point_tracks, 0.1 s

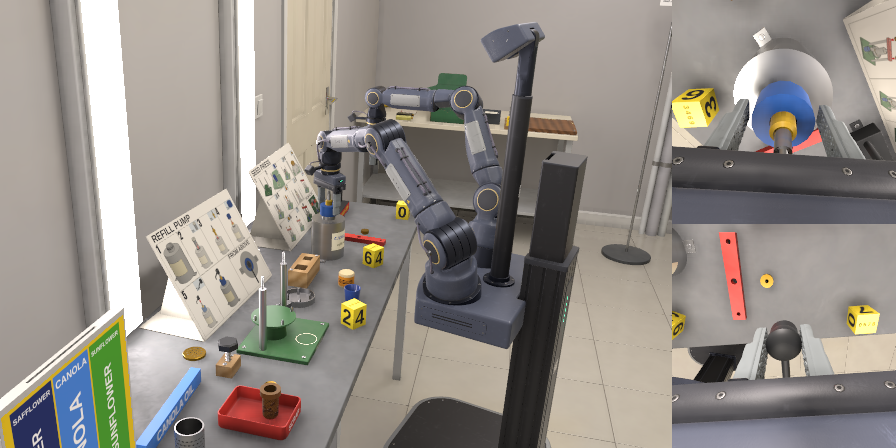R 133 -226 2361, -3 94 35, 24 -33 91, 31. L -24 -52 2182, -3 93 36, -62 -30 72, 66. Base. Camera 1667, 3 -93 -35
0: (374.5, 125.5, 2.319)
1: (371.4, 160.9, 2.338)
2: (374.1, 157.3, 2.384)
10: (328.8, 171.6, 2.140)
11: (319.7, 203.3, 2.213)
12: (335.9, 210.7, 2.151)
base: (0.000, 0.000, 0.000)

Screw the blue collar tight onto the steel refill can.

0: (374.6, 125.5, 2.318)
1: (372.3, 159.7, 2.351)
2: (373.3, 158.3, 2.370)
10: (328.9, 171.8, 2.140)
11: (315.8, 205.0, 2.199)
12: (339.9, 209.3, 2.167)
